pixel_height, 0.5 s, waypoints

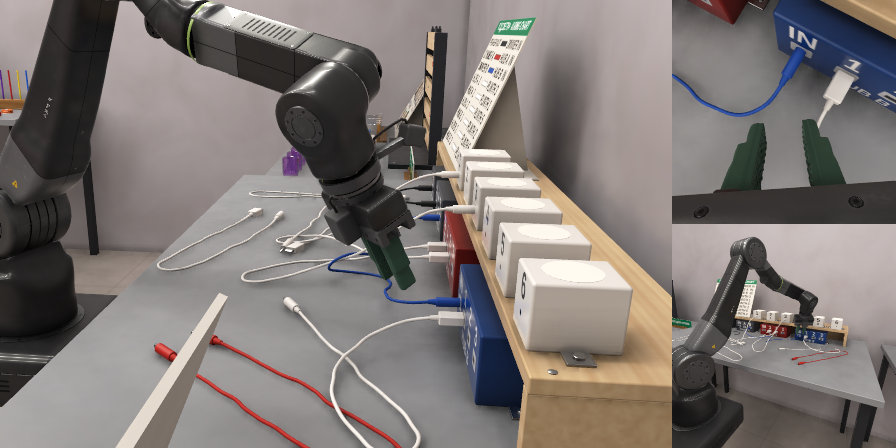R 76 279 738, 40 89 22, 49 -1 -87, 28. Base. Camera 362, 0 28 96, 100 -1 0

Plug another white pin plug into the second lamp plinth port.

R348263083501417501494 B500500500
